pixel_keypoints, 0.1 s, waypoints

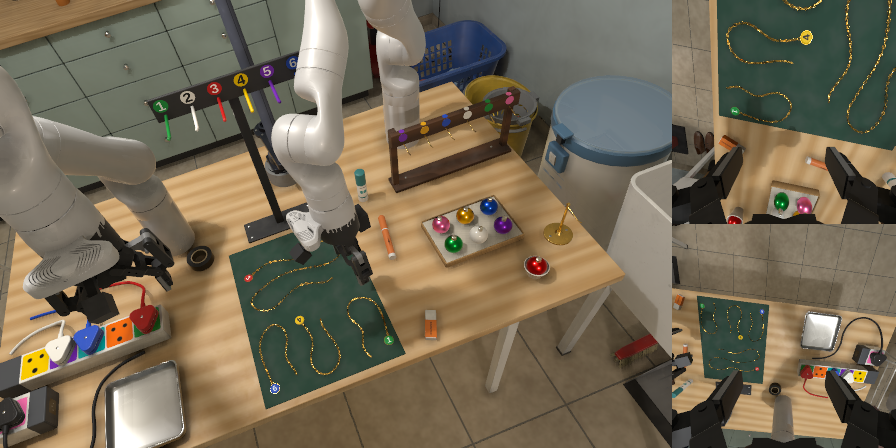R -272 97 637, 15 62 77, -89 43 -17, 85. L 29 75 919, 23 64 73, -47 -59 66, 85. Camera 1664, -15 -61 -77

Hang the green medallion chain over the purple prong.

R246529500335580501256635499 L503516522498547519529596528
